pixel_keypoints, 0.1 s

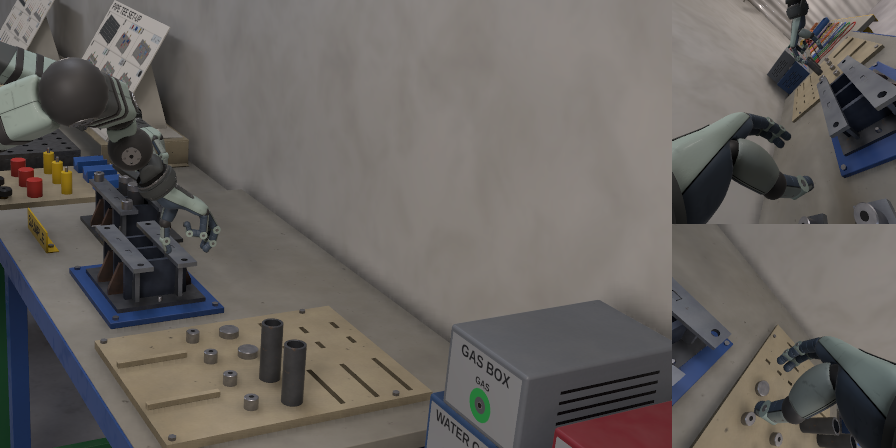R -249 36 1782, -6 95 32, 92 -7 39, 51, tips 12 8 104, 20 71 105, 6 71 105, -8 34 55. L -370 -100 2119, 19 98 9, -72 7 69, 50, tips 13 -8 104, 20 -71 105, 5 -71 106, -8 -34 55. Base. Camera 1645, 7 -94 -33

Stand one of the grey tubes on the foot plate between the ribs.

R375439473350547474395541474t500500500i500500500m500500500r500500500 L302335500t500500500i500500500m500500500r500500499 B500500500
